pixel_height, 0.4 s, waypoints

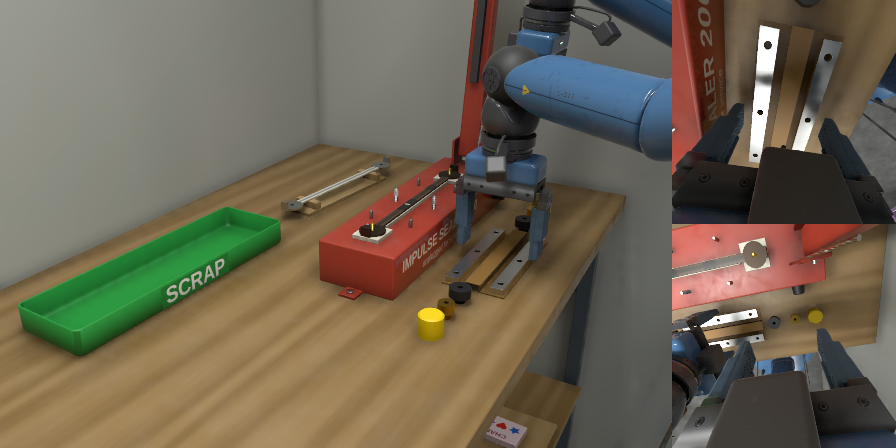R 280 255 990, -7 100 5, 53 0 85, 75. L 217 395 853, 0 100 0, 85 0 -53, 90. Camera 428, 0 40 92, 100 1 0

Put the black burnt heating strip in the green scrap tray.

R528114172500500500500 L493189103500499500460
